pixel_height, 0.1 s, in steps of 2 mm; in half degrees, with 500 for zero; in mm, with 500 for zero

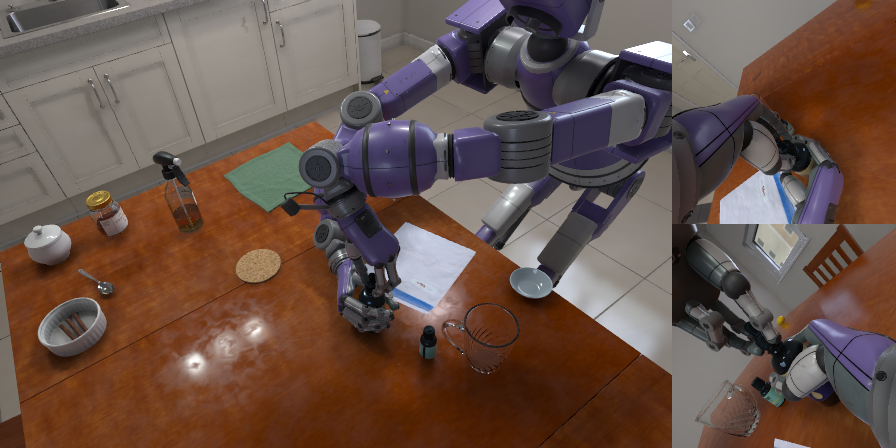R 31 668 494, 80 11 -59, -58 -5 -81, 0, tips 24 35 120, 26 55 122, 4 46 121, -12 54 119. L 4 609 517, 0 100 -1, -70 0 71, 17, tips 14 -32 124, 23 -64 125, 6 -63 125, -10 -42 56. Camera 1487, -6 67 74, 100 9 0

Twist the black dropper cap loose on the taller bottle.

R387315404500501499500t496532485i494483493m500496498r500499500 L371283438500490500501t500501500i500499500m500499500r500500500
